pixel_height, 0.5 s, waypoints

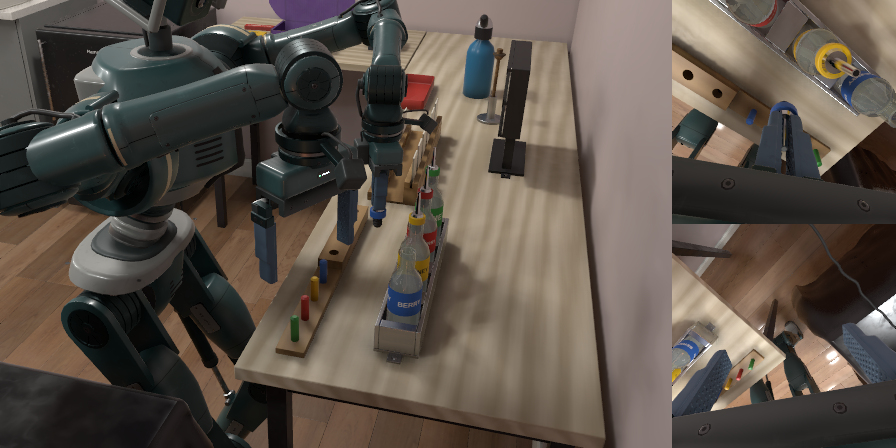R -24 429 692, 0 100 0, -71 0 -71, 110. L 84 568 1084, 0 100 0, 16 0 -99, 6. Base. Camera 773, 1 49 87, 100 -2 0

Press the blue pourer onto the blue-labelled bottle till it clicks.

L404206247500500499494
